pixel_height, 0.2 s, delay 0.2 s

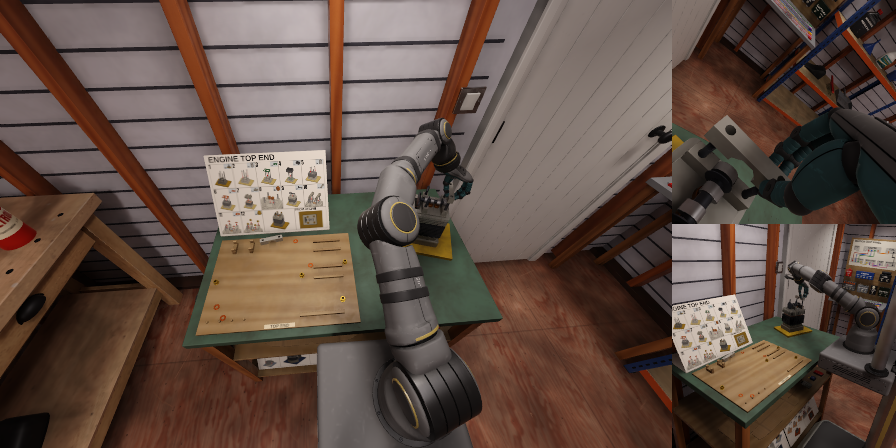R 350 496 541, 1 100 -2, 98 -1 -22, 11, tips 13 27 104, 19 50 105, 6 50 105. Base. Camera 745, 0 76 65, 100 0 0

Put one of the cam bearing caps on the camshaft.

R450196242500500500489t501519492i499491496m498490495 B500500500
